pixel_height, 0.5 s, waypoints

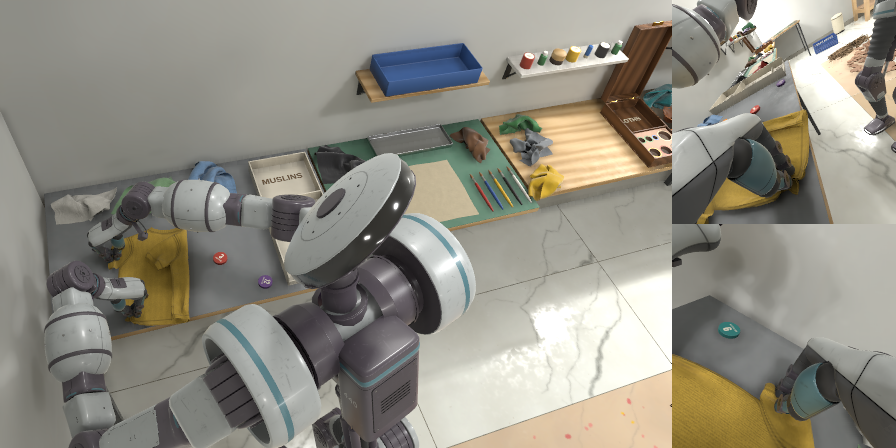R -525 1509 1003, -1 100 0, -98 -1 -21, 0, tips 22 48 154, 30 64 156, 6 61 155. L -422 1510 821, 0 100 0, -83 0 -56, 0, tips 19 -49 154, 32 -62 155, 6 -62 154. Base. Camera 1531, 8 78 61, 99 -10 0

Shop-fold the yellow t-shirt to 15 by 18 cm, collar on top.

R110252037t504536484i498476489m501489494 L133309027500502500500t506465484i496523490m501508496 B500500500
